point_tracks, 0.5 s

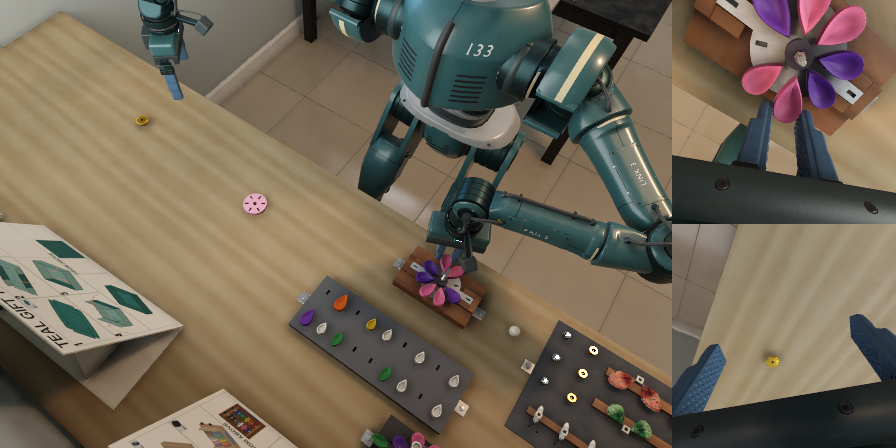R -335 -322 1040, -2 50 86, 7 86 -50, 110. L 230 63 998, -1 50 87, -97 -20 11, 21. Base. Camera 962, 1 -50 -87
0: (162.6, 24.7, 0.936)
1: (181.4, 51.9, 1.072)
2: (176.0, 94.8, 1.007)
10: (460.2, 224.7, 0.894)
11: (436.7, 251.5, 1.001)
12: (456.6, 255.7, 0.996)
base: (0.000, 0.000, 0.000)

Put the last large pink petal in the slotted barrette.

10: (458.1, 227.5, 0.906)
11: (436.2, 253.9, 1.012)
12: (453.6, 257.5, 1.008)
